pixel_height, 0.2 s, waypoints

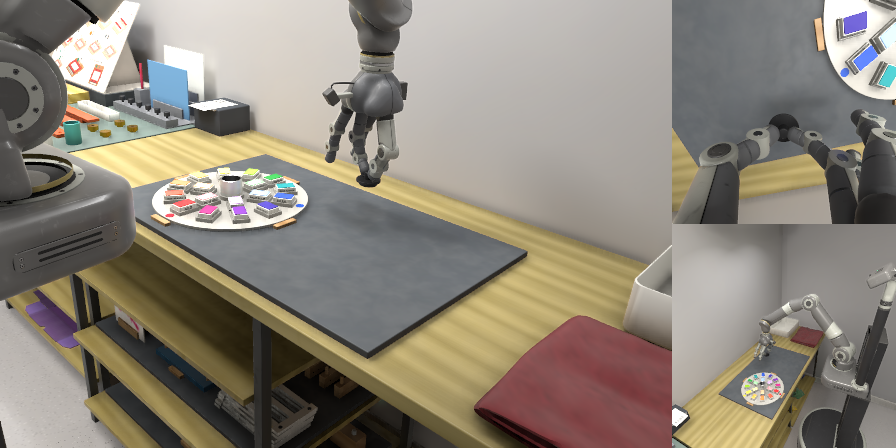R 77 364 1064, 0 100 0, -49 0 87, 10, tips 0 -18 175, 30 95 176, 0 15 178, -30 100 174. Base. Camera 492, 2 41 91, 100 -4 0

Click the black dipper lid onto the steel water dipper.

R343162128500500501490t500511496i500500500m500484494r500495502 B500500500
